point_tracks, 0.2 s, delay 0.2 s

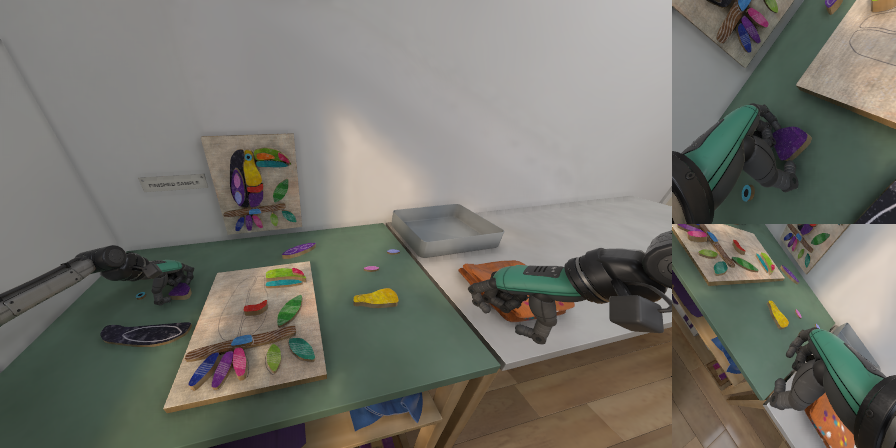R 285 171 388, 0 88 48, -61 -38 69, 23, tips 17 21 107, 16 73 107, 6 43 74, -10 41 66, -21 39 59. L -457 199 652, 0 88 48, -23 47 -85, 35, tips 15 -13 111, 15 -81 112, 6 -43 74, -10 -40 66, -21 -39 60. Base. Camera 1288, -1 -88 -48
0: (528.0, 267.7, 0.331)
1: (514.0, 330.5, 0.373)
2: (486.2, 313.6, 0.403)
3: (0.017, 0.021, 0.107)
4: (0.016, 0.073, 0.107)
5: (0.006, 0.043, 0.074)
6: (-0.010, 0.041, 0.066)
7: (-0.021, 0.039, 0.059)
10: (162.8, 258.4, 0.595)
11: (170.0, 298.6, 0.629)
12: (185.6, 284.9, 0.676)
13: (0.015, -0.013, 0.111)
14: (0.015, -0.081, 0.112)
15: (0.006, -0.043, 0.074)
16: (-0.010, -0.040, 0.066)
17: (-0.021, -0.039, 0.060)
base: (0.000, 0.000, 0.000)

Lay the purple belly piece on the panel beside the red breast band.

0: (527.8, 267.7, 0.331)
1: (514.0, 330.6, 0.373)
2: (486.0, 313.6, 0.403)
3: (0.017, 0.020, 0.107)
6: (-0.010, 0.041, 0.065)
10: (162.7, 258.7, 0.595)
11: (170.9, 297.9, 0.632)
12: (184.5, 286.0, 0.672)
13: (0.016, -0.016, 0.110)
14: (0.015, -0.079, 0.111)
17: (-0.021, -0.039, 0.059)
